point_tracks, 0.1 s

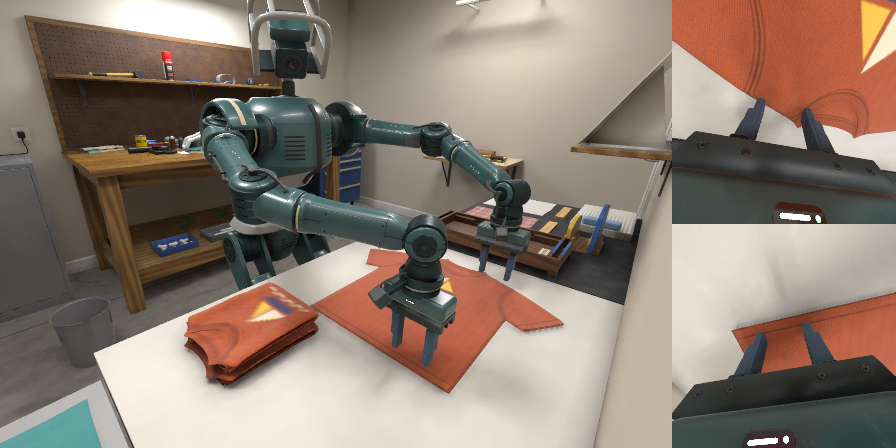R 132 216 558, -2 94 35, -71 -26 65, 50. L 409 122 826, -2 94 35, -72 -26 65, 51. Base. Camera 430, 1 -94 -35
0: (418.4, 287.5, 0.516)
1: (429.0, 357.8, 0.535)
2: (394.1, 337.1, 0.581)
10: (503.0, 227.0, 0.783)
11: (479.7, 265.5, 0.849)
12: (508.2, 275.3, 0.803)
base: (0.000, 0.000, 0.000)

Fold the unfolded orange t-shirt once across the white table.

0: (419.2, 292.2, 0.516)
1: (430.3, 362.1, 0.535)
2: (395.3, 341.1, 0.582)
10: (503.7, 230.1, 0.783)
11: (480.5, 268.6, 0.848)
12: (509.2, 278.3, 0.802)
